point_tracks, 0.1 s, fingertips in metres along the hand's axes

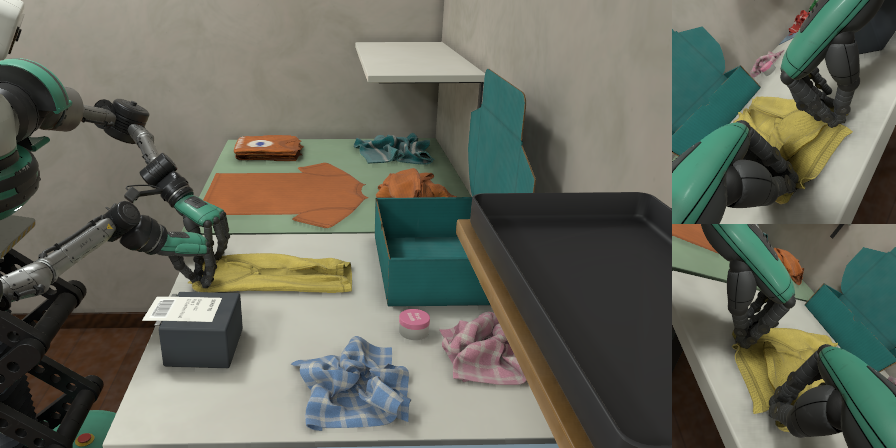R -276 110 1264, 18 84 51, 80 -43 43, 0, tips 17 40 125, 22 48 125, 8 51 127, -13 47 122, -28 49 110. L -271 70 1355, 20 94 27, -83 2 56, 0, tips 13 -44 125, 21 -48 125, 2 -49 127, -13 -47 121, -28 -49 109. Base. Camera 1418, 0 -92 -40
0: (179.8, 227.5, 1.203)
1: (193.7, 279.7, 1.260)
2: (202.5, 275.1, 1.268)
3 thumb: (0.017, 0.040, 0.125)
4 index: (0.022, 0.048, 0.125)
5 middle: (0.008, 0.051, 0.127)
6 ring: (-0.013, 0.047, 0.122)
7 little: (-0.028, 0.049, 0.110)
10: (195.3, 202.5, 1.323)
11: (206.1, 255.3, 1.361)
12: (212.8, 255.4, 1.349)
13 thumb: (0.013, -0.044, 0.125)
14 index: (0.021, -0.048, 0.125)
15 middle: (0.002, -0.049, 0.127)
16 ring: (-0.013, -0.047, 0.121)
17 little: (-0.028, -0.049, 0.109)
base: (0.000, 0.000, 0.000)

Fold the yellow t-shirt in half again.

0: (175.7, 228.1, 1.203)
1: (187.0, 280.5, 1.260)
2: (196.0, 276.1, 1.269)
3 thumb: (0.020, 0.079, 0.103)
4 index: (0.018, 0.027, 0.114)
5 middle: (0.005, 0.038, 0.119)
10: (191.8, 202.9, 1.323)
11: (200.2, 255.9, 1.362)
12: (207.1, 256.3, 1.350)
13 thumb: (0.020, -0.084, 0.103)
14 index: (0.018, -0.026, 0.113)
15 middle: (0.006, -0.036, 0.119)
17 little: (-0.028, -0.050, 0.109)
